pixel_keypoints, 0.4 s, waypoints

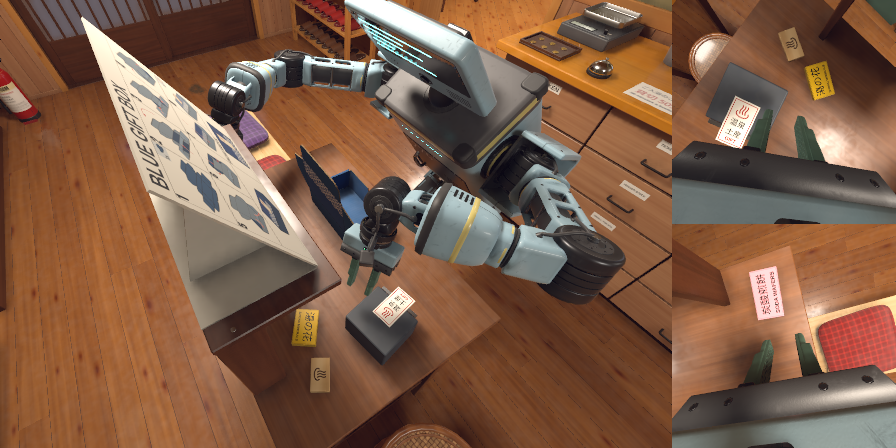R -328 -167 975, -26 71 65, -49 -68 55, 32. L 52 127 706, -19 82 55, -84 -43 34, 32. Base. Camera 784, -1 -61 -79

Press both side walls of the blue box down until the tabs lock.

R422337512423402505415387511 L556486549528538556548561550 B500500500
